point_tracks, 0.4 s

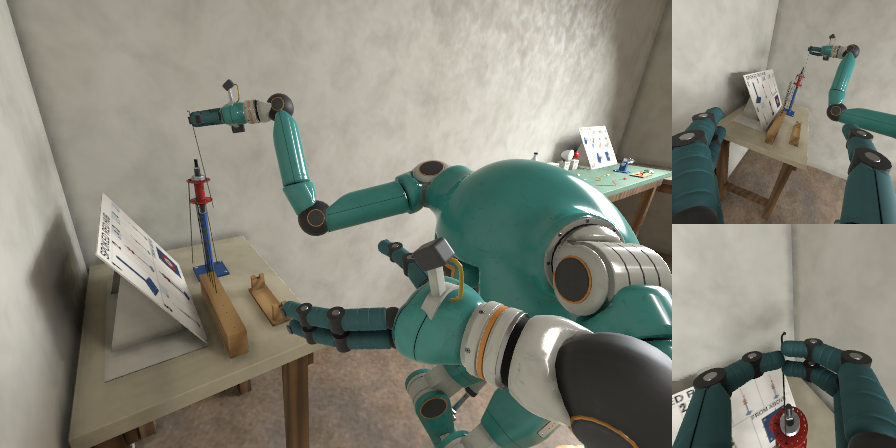R -377 -269 856, -99 13 1, -4 -35 93, 0, tips 0 -8 129, 12 5 130, -12 5 131. L 14 63 370, -68 -18 71, 70 -44 56, 126, tips 0 75 145, 12 -74 147, -12 -74 147. Base. Camera 525, 2 -93 -37
0: (235.3, 113.1, 0.855)
1: (188.2, 119.5, 0.847)
2: (191.1, 119.1, 0.866)
3: (0.000, -0.008, 0.129)
4: (0.012, 0.005, 0.130)
5: (-0.012, 0.005, 0.131)
10: (445.8, 321.0, 0.285)
11: (387.0, 247.8, 0.411)
12: (297.5, 318.8, 0.329)
13: (0.000, 0.075, 0.145)
14: (0.012, -0.074, 0.147)
15: (-0.012, -0.074, 0.147)
base: (0.000, 0.000, 0.000)

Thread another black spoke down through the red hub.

0: (241.6, 143.4, 0.880)
1: (195.8, 149.5, 0.872)
2: (198.5, 148.3, 0.890)
3: (0.000, -0.006, 0.128)
4: (0.012, 0.004, 0.130)
5: (-0.012, 0.004, 0.130)
